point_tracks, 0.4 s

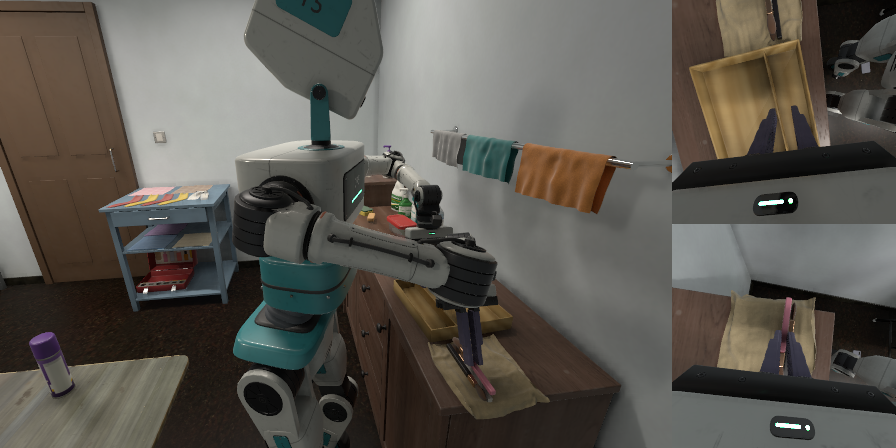R 313 308 724, 8 99 -11, -99 6 -11, 11. L 278 175 945, 4 99 11, -99 5 -11, 28. Base. Camera 588, -2 -94 -35
0: (465.7, 304.4, 0.738)
1: (478.5, 357.1, 0.726)
2: (465.7, 358.6, 0.723)
10: (427.9, 241.8, 0.932)
11: (420.6, 282.1, 0.942)
12: (436.0, 280.9, 0.948)
base: (0.000, 0.000, 0.000)

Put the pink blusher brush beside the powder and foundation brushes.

0: (465.0, 307.0, 0.740)
1: (480.1, 359.3, 0.729)
2: (462.7, 361.5, 0.724)
